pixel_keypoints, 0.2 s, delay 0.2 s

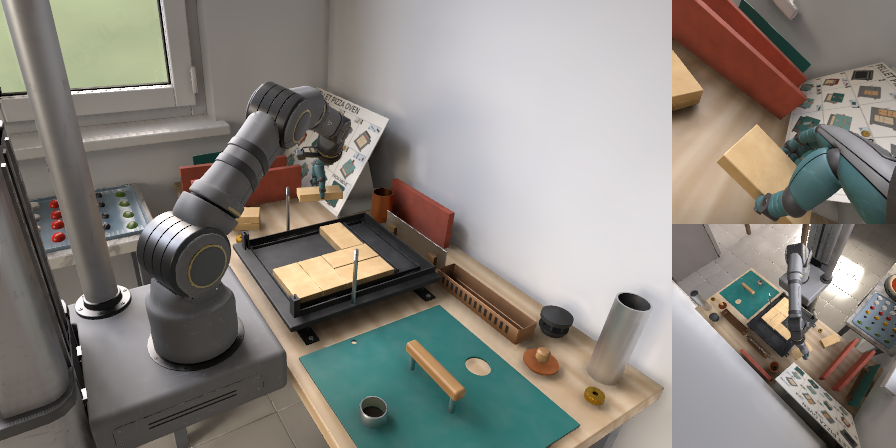R -42 -89 1204, -1 92 40, -21 -39 90, 51, tips 13 8 105, 18 71 105, 4 72 105. Base. Camera 601, 4 -88 -48

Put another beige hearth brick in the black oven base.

R484391464493464474480456456t502525496i500484498m500491498 B500500500
